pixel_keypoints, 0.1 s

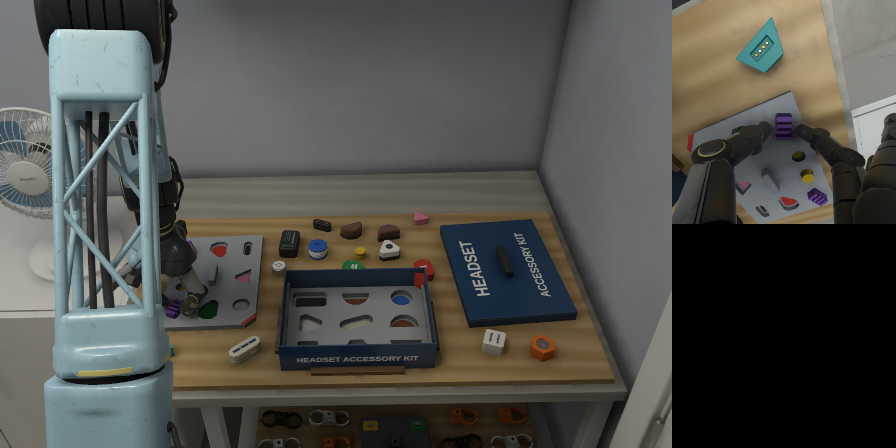R -307 147 1256, -1 77 64, -91 -27 31, 30, tips 0 -27 175, 30 125 156, 0 25 178, -30 125 157. Base. Camera 943, -3 -78 -63

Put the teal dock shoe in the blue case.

R327539491347614493327604491t500499500i500501499m500500500r500500500 B500500500
